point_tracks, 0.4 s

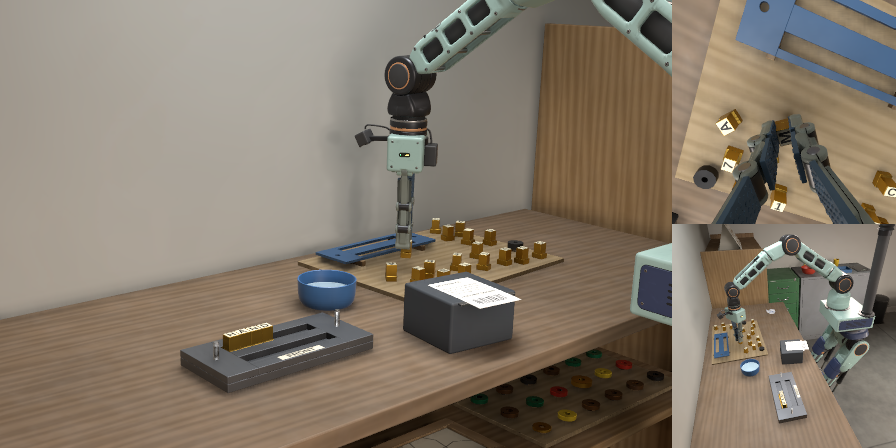R 119 20 1653, -2 97 26, 17 -25 95, 14. Base. Camera 1298, 2 -97 -25
0: (405.7, 167.3, 1.622)
1: (401.9, 237.0, 1.637)
2: (404.0, 231.9, 1.669)
base: (0.000, 0.000, 0.000)

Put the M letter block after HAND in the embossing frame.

0: (395.2, 151.0, 1.575)
1: (389.9, 222.4, 1.593)
2: (395.6, 218.9, 1.617)
